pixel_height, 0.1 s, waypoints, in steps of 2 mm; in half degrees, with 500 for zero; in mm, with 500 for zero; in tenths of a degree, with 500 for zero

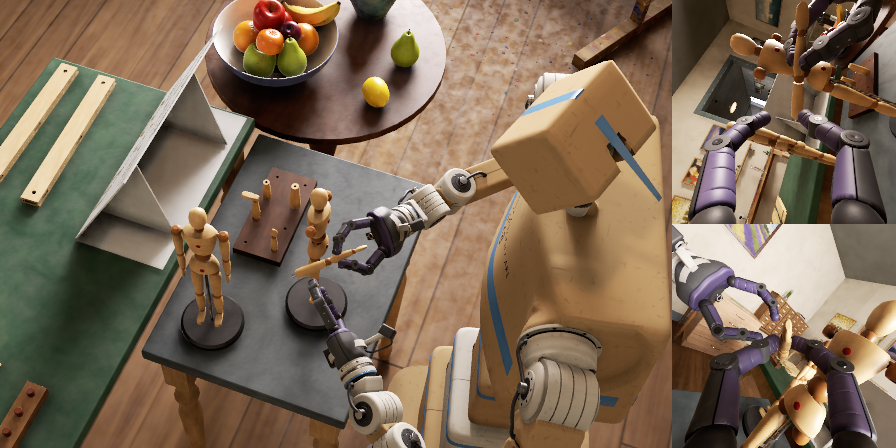R 55 1459 942, -70 -27 -66, -40 -62 68, 7, tips 0 -12 145, 0 12 146. L 15 1464 874, -40 -9 91, 31 92 23, 29, tips 0 23 146, 0 -22 147. Base. Camera 2464, 2 82 57, 100 -3 0

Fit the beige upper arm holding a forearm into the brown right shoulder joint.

R337257509512498501493t500523487i500466479 L318290499500500501499t500499500i500499500 B500500500
